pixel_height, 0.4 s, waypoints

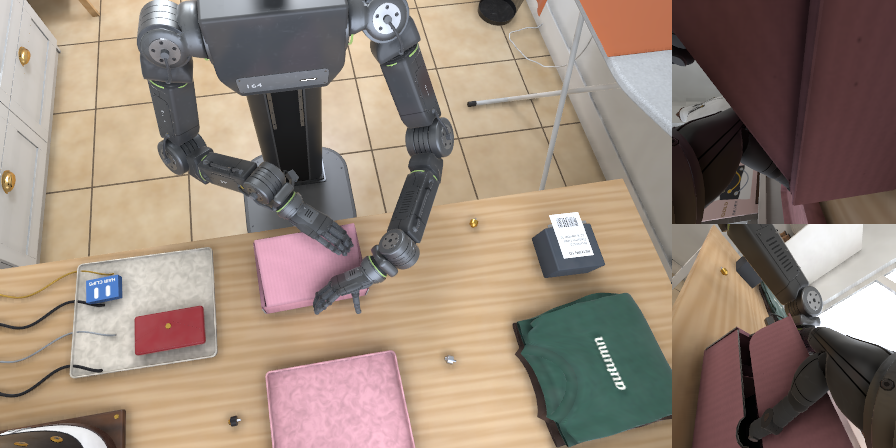R 0 930 321, 24 90 -37, 86 -37 -35, 81, tips 15 -23 96, 16 103 95, 3 101 99, -11 101 95, -23 97 79. L 29 973 175, -18 70 -69, 98 19 -7, 81, tips 13 9 103, 17 -86 105, 3 -90 105, -10 -90 102, -24 -88 86. Base. Camera 1035, 2 93 37, 100 -2 0

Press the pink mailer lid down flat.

R324238087502501535500t493503501i503492504m500500500r500500500l500501499 L337307062500500500499t500500501i502496499m500501500r500500500l500501500 B500500500
